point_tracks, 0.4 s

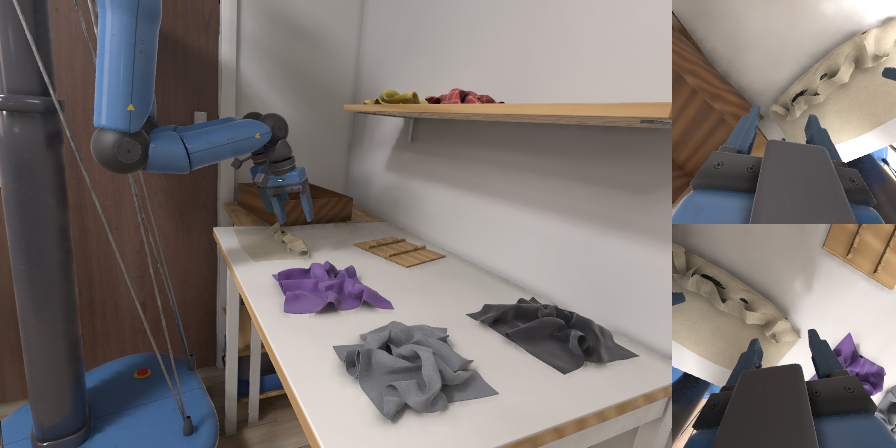R -102 -19 993, 20 90 39, 94 -7 -33, 66. L -171 -62 1134, 21 90 37, -38 42 -82, 66. Base. Camera 336, 8 -96 -25
0: (282.8, 170.9, 0.946)
1: (279.7, 217.0, 1.007)
2: (310.5, 214.3, 0.978)
10: (264.5, 162.0, 1.089)
11: (268.3, 207.6, 1.098)
12: (283.3, 196.3, 1.169)
base: (0.000, 0.000, 0.000)

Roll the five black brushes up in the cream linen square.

0: (289.0, 172.4, 0.954)
1: (279.9, 219.3, 1.003)
2: (313.1, 216.3, 0.995)
10: (270.2, 163.2, 1.098)
11: (267.6, 208.5, 1.105)
12: (288.3, 199.4, 1.168)
